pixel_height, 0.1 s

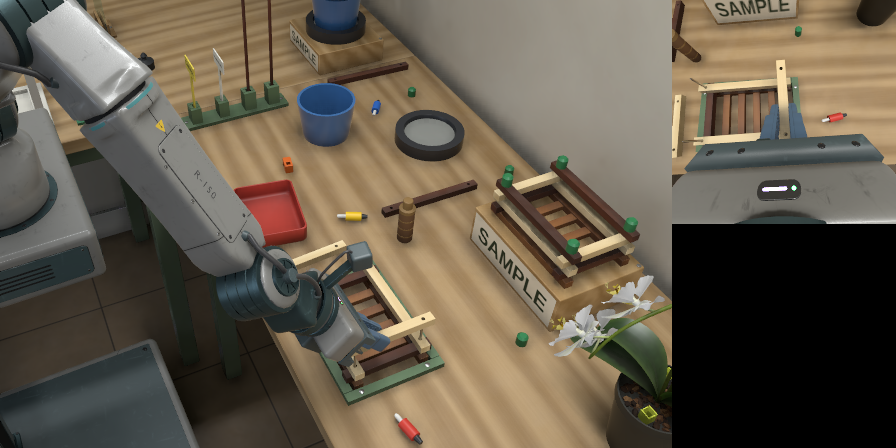R 58 747 575, 60 75 28, 44 -2 -90, 13. Base. Camera 828, 1 69 72, 100 -1 0

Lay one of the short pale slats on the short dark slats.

R374336080500500500487
